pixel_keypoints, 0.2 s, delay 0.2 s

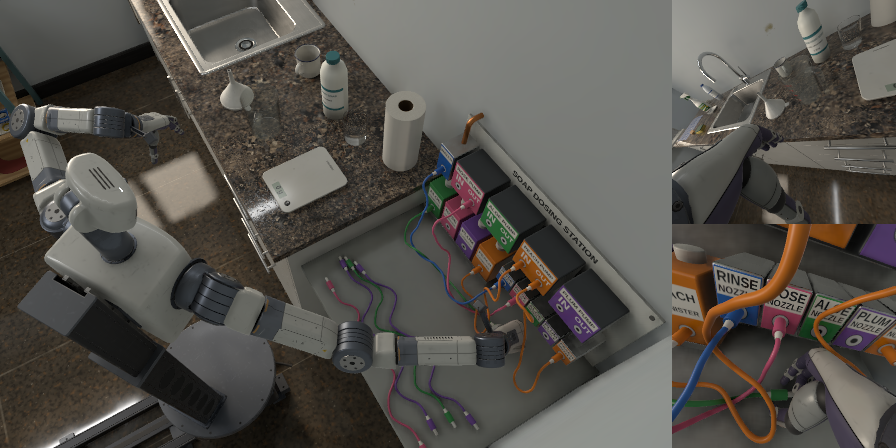R 448 290 1380, -5 17 98, 97 -25 9, 19, tips 15 23 124, 15 70 125, 6 43 75, -10 40 67, -21 39 60. L -481 -224 1425, 4 50 87, -46 78 -42, 96, tips 15 12 123, 21 -106 124, 4 -106 125, -13 -107 122, -28 -104 102. Base. Camera 1375, -4 -50 -87

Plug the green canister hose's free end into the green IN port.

R678657501655658501665653501t500503500i500498500m500500500r500500499l500500500 L316338500 B500500500
